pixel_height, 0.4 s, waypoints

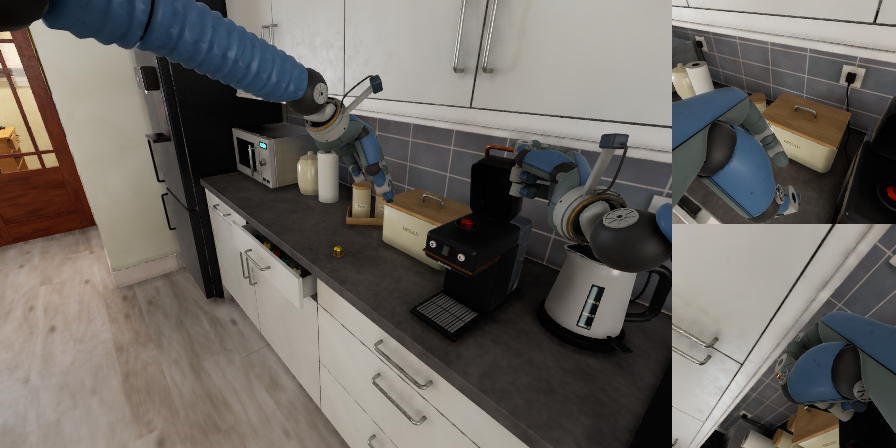R 330 174 682, -58 0 81, 81 0 58, 0, tips 53 128 142, 37 173 196, 9 64 103, -18 60 95. L 123 267 768, 50 86 -6, -12 0 -99, 19, tips 26 -43 198, 28 -107 200, 11 -70 119, -18 -65 106. Camera 594, 0 43 90, 100 0 0

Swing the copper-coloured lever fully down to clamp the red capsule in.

R494158420500500500500t499502498i500499501m500500500r500500500 L386187326500500500501t500499500i500500500m500500500r500500500
